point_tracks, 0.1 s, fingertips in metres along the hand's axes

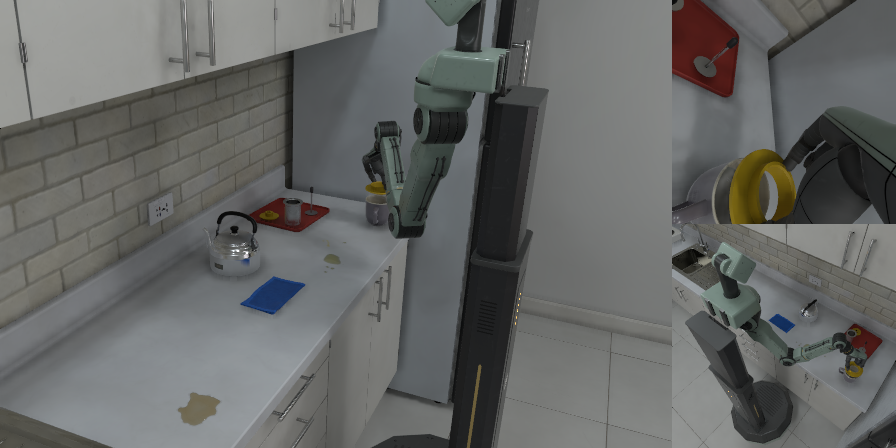R 157 -150 2376, 28 81 52, -49 -34 80, 43, tips 19 13 149, 19 96 150, 9 54 76, -14 52 67. Base. Camera 1832, 4 -92 -39
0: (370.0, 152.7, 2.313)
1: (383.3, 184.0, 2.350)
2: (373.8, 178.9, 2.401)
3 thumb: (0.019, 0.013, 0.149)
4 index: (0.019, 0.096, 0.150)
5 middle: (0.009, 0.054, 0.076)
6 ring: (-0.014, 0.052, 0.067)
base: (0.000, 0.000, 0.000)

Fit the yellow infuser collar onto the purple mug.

0: (369.4, 155.4, 2.319)
1: (381.4, 185.9, 2.362)
2: (374.3, 182.0, 2.400)
3 thumb: (0.020, 0.028, 0.148)
4 index: (0.021, 0.082, 0.149)
